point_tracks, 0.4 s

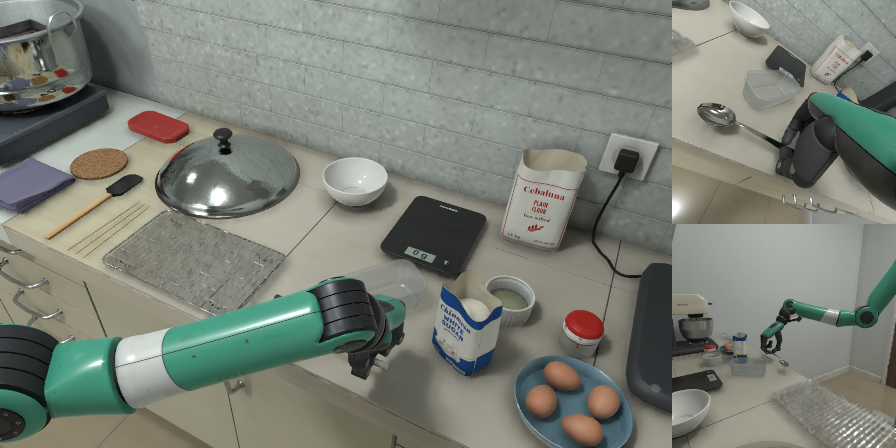R 59 215 852, 1 78 62, 56 -52 65, 0, tips 24 43 134, 28 67 135, 9 55 88. Camera 754, 1 -78 -63
0: (375.6, 306.8, 0.778)
1: (369.3, 363.3, 0.846)
2: (375.8, 354.7, 0.859)
3: (0.024, 0.043, 0.134)
4: (0.028, 0.067, 0.135)
5: (0.009, 0.055, 0.088)

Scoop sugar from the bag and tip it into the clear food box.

0: (394.7, 281.2, 0.751)
1: (393.9, 346.1, 0.811)
2: (400.6, 337.5, 0.824)
3: (0.024, 0.048, 0.132)
4: (0.028, 0.065, 0.135)
5: (0.008, 0.055, 0.088)
